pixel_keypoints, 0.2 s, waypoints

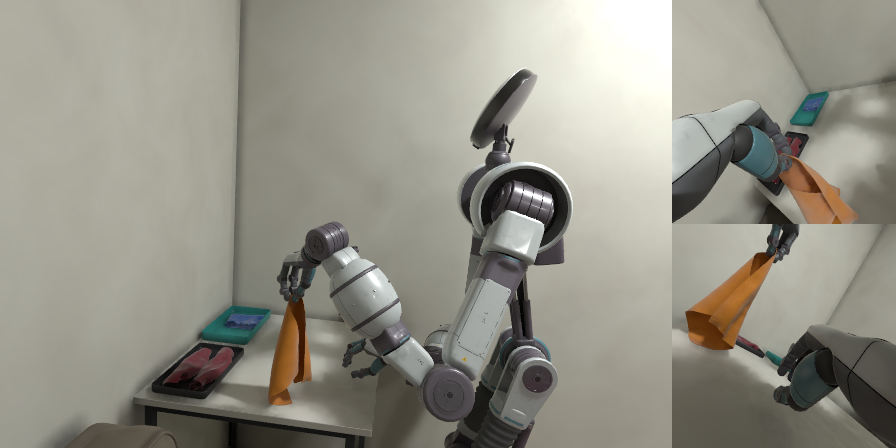R 51 453 1438, -69 60 41, -58 -79 20, 20, tips 21 38 154, 30 78 155, 6 78 154. L -120 202 1289, -20 93 32, 61 37 -70, 0, tips 22 -50 152, 30 -68 154, 6 -66 153. Base. Camera 704, 6 -99 -14

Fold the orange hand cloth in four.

R542684500518718500512706499t500500500i500500500m500500500 L454557507450615506446610506t502482493i499514494m500503498 B500500500
